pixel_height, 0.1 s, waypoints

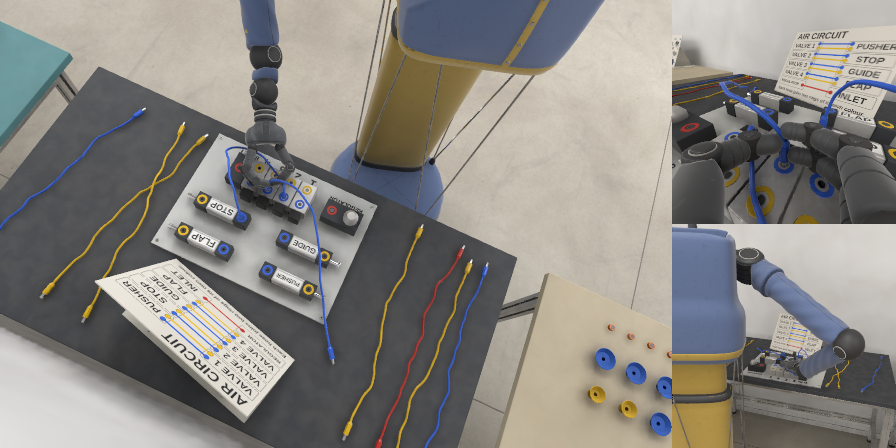R -66 1164 502, 8 26 -96, -100 1 -8, 1, tips 0 -13 157, 15 5 162, -15 15 161. Base. Camera 1251, 10 94 32, 99 -10 0

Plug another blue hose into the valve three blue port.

R267187080500500501499t500516490i500484488m500483490 B500500500
